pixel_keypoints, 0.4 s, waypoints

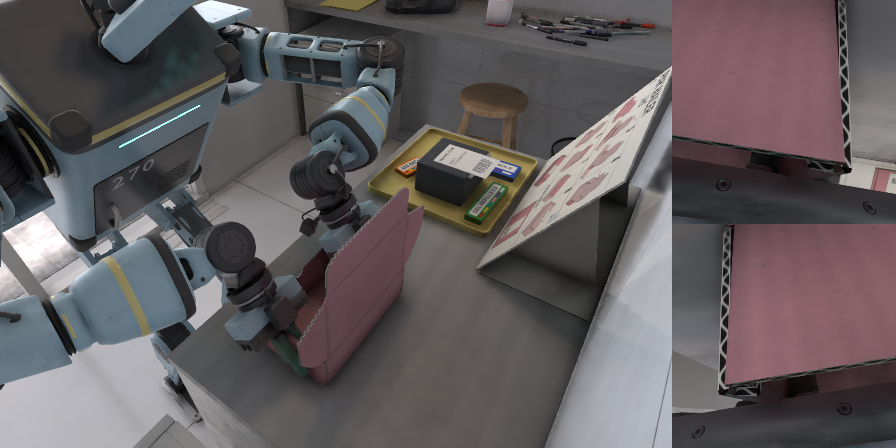R -48 205 658, 51 83 24, 60 -54 59, 9. L 80 90 779, 53 81 25, 60 -57 56, 10. Base. Camera 1372, -4 -74 -67

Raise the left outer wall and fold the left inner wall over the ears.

R421608497455723481475689498 L509499515549575508544586516 B500500500
